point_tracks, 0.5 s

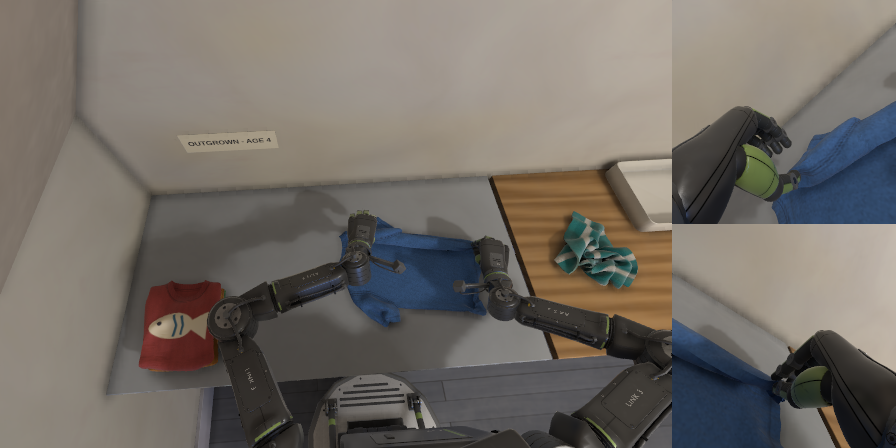R 419 69 960, 8 -9 99, 14 -99 -10, 0, tips 15 41 125, 22 53 126, 2 49 125, -12 47 122, -27 49 109. L 92 19 952, 7 8 99, -16 98 -7, 30, tips 15 -24 124, 21 -69 125, 4 -69 125, -13 -70 122, -28 -72 110. Base. Camera 920, 0 -46 -89
0: (491.3, 253.6, 0.840)
1: (474.6, 249.4, 0.961)
2: (475.8, 242.9, 0.959)
3: (0.015, 0.041, 0.125)
4: (0.022, 0.053, 0.126)
5: (0.002, 0.049, 0.125)
6: (-0.012, 0.047, 0.122)
7: (-0.027, 0.049, 0.109)
10: (367.6, 226.8, 0.833)
11: (364.8, 237.8, 0.951)
12: (367.5, 221.1, 0.954)
13: (0.015, -0.024, 0.124)
14: (0.021, -0.069, 0.125)
15: (0.004, -0.069, 0.125)
16: (-0.013, -0.070, 0.122)
17: (-0.028, -0.072, 0.110)
base: (0.000, 0.000, 0.000)

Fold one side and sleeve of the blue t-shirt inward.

3: (0.020, 0.076, 0.107)
4: (0.019, 0.029, 0.115)
5: (0.004, 0.041, 0.120)
10: (372.6, 209.6, 0.837)
11: (367.7, 234.2, 0.939)
12: (370.1, 218.4, 0.957)
14: (0.021, -0.070, 0.125)
16: (-0.012, -0.069, 0.121)
17: (-0.027, -0.071, 0.109)
